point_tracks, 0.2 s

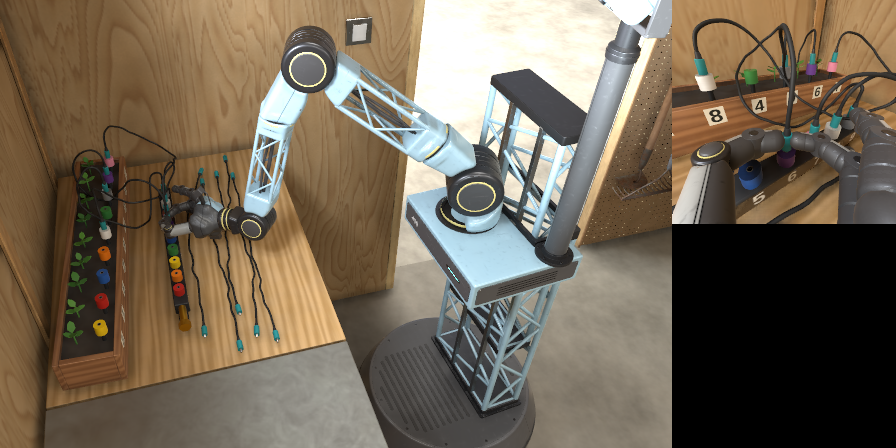R -466 -18 1704, -95 -3 32, 27 -60 75, 5, tips 0 -11 157, 30 94 176, 0 17 159, -30 95 177. Base. Camera 2073, 2 -75 -66
0: (203.2, 217.7, 1.666)
1: (162.5, 219.2, 1.695)
2: (166.8, 213.8, 1.714)
3: (0.000, -0.011, 0.157)
4: (0.030, 0.094, 0.176)
5: (0.000, 0.017, 0.159)
6: (-0.030, 0.095, 0.177)
base: (0.000, 0.000, 0.000)

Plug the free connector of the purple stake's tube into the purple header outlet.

0: (203.2, 218.7, 1.669)
1: (163.0, 219.7, 1.700)
2: (166.5, 215.4, 1.715)
3: (0.000, 0.012, 0.140)
5: (0.000, -0.019, 0.132)
6: (-0.030, 0.094, 0.177)
base: (0.000, 0.000, -0.001)
